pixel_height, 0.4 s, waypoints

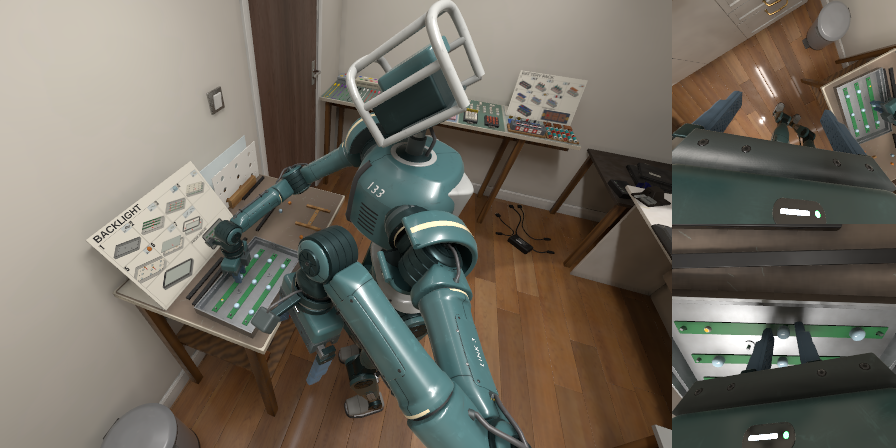R -281 864 632, 1 100 0, 12 -1 99, 30. L -36 499 229, -20 97 -12, -50 0 86, 110. Base. Camera 884, 4 69 72, 100 -5 0

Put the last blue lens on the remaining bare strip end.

R242258069500500500500 L297343385
